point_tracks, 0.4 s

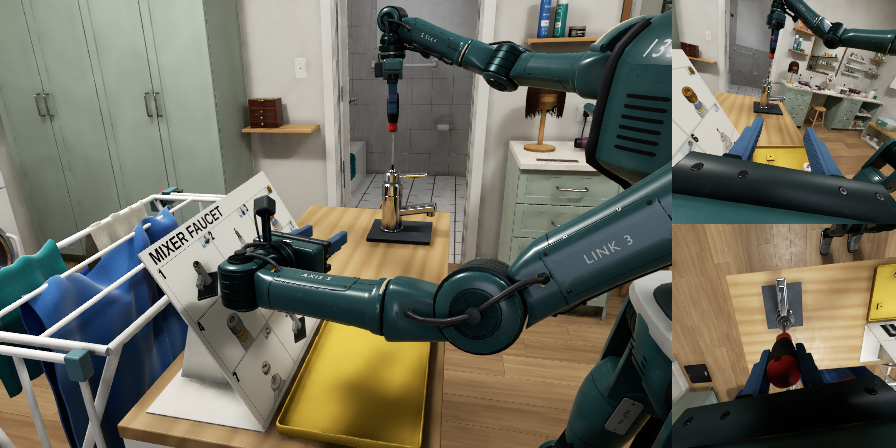R 146 -299 1212, 4 94 35, -10 35 -93, 33. L -21 19 786, 48 -27 83, 88 15 -46, 56. Base. Camera 508, -3 -93 -36
0: (391.8, 57.6, 1.170)
1: (391.5, 105.7, 1.236)
2: (391.7, 108.2, 1.187)
10: (281.5, 258.5, 0.686)
11: (342.9, 238.2, 0.769)
12: (303.5, 230.8, 0.804)
base: (0.000, 0.000, 0.000)

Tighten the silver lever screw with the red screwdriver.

0: (392.0, 56.2, 1.168)
1: (388.9, 105.3, 1.218)
2: (394.7, 105.9, 1.203)
10: (281.8, 258.6, 0.686)
11: (343.2, 238.2, 0.769)
12: (303.7, 230.8, 0.803)
